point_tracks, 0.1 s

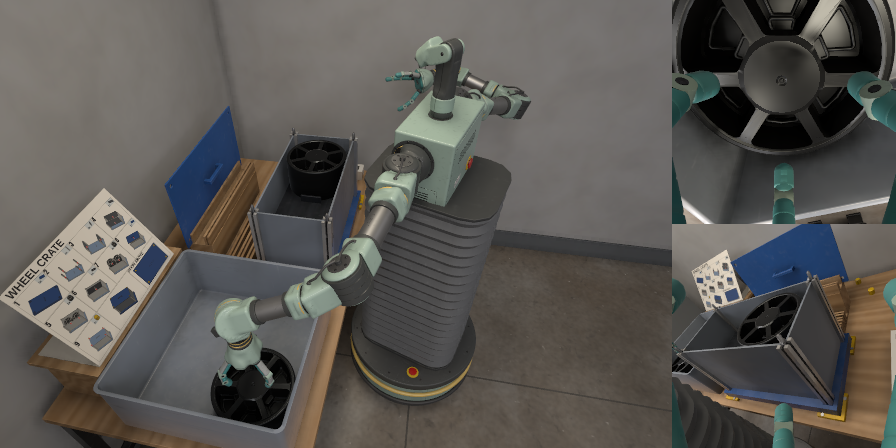R 236 -537 1701, -95 29 -8, 0 28 96, 142, tips 0 -82 146, 71 41 146, -71 41 146. L -223 386 1127, 3 73 68, 6 -68 73, 101, tips 0 58 146, 51 -30 147, -50 -29 147. Base. Camera 1892, -3 -73 -68
0: (423.3, 78.8, 1.711)
1: (397.6, 74.2, 1.623)
2: (392.3, 98.3, 1.779)
3: (0.000, -0.082, 0.146)
4: (0.071, 0.041, 0.146)
5: (-0.071, 0.041, 0.146)
10: (241.5, 345.7, 1.046)
11: (254.3, 349.8, 1.171)
12: (244.9, 392.8, 1.083)
13: (0.000, 0.058, 0.146)
14: (0.051, -0.030, 0.147)
15: (-0.050, -0.029, 0.147)
base: (0.000, 0.000, 0.000)

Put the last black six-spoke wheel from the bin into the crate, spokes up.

3: (0.000, -0.083, 0.147)
4: (0.071, 0.041, 0.147)
10: (242.9, 349.4, 1.057)
11: (255.1, 353.1, 1.182)
12: (246.0, 396.0, 1.094)
13: (0.000, 0.059, 0.146)
15: (-0.051, -0.029, 0.146)
